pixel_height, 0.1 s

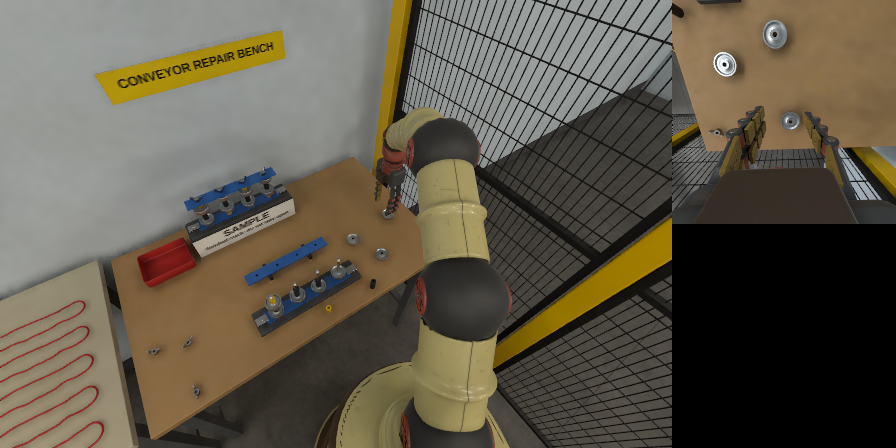R 175 820 741, -1 100 -1, -54 1 84, 62. Base. Camera 938, 0 79 62, 100 0 0

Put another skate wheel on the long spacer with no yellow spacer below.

R388199096501500499500 B500500500
